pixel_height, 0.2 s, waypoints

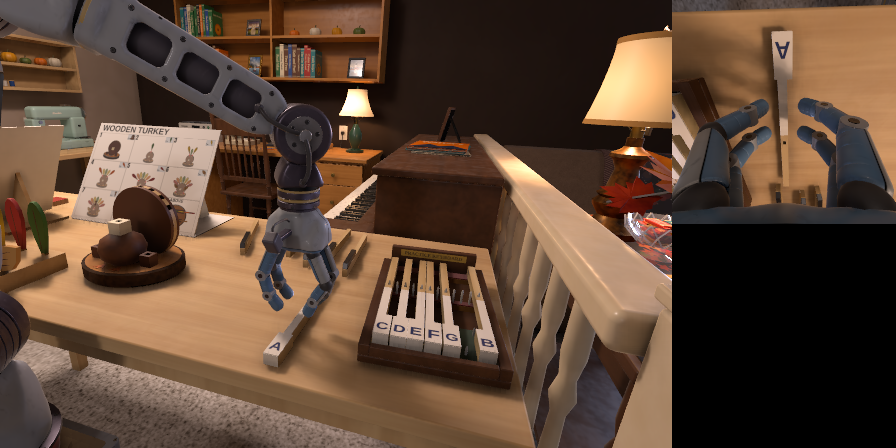R -49 289 503, -1 100 1, -95 -1 30, 31, tips 18 -24 146, 18 24 147, -18 23 146, -18 -24 147. Camera 344, 1 31 95, 100 -3 0

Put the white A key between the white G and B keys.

R297302048500500500496t500503500i500497500m500497500r500504500
